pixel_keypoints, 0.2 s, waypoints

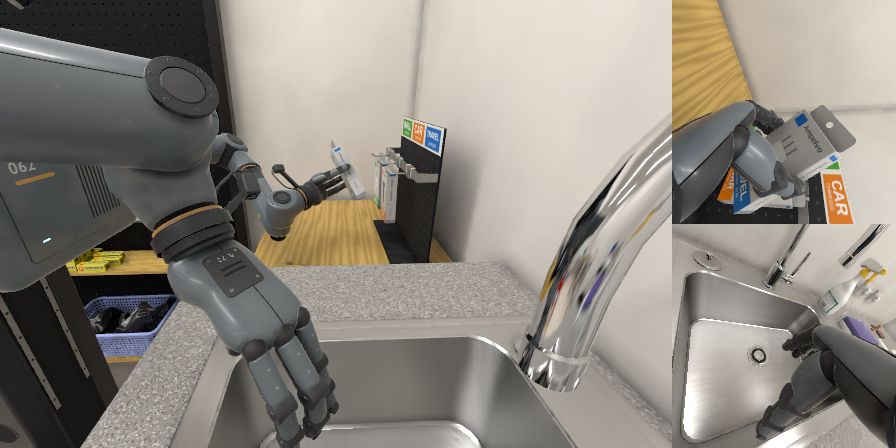R -61 144 289, 0 92 40, 79 24 -56, 96, tips 17 -13 122, 29 106 123, 6 107 125, -18 107 121. L 21 -150 844, 87 -49 3, 5 2 -100, 72, tips 16 -5 124, 28 -94 126, 6 -93 125, -17 -93 121. Base. Camera 440, 0 -92 -40

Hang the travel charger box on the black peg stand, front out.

R424561500 L470457464514438469511437453t500475498i501507501m500510499r500506501 B500500500
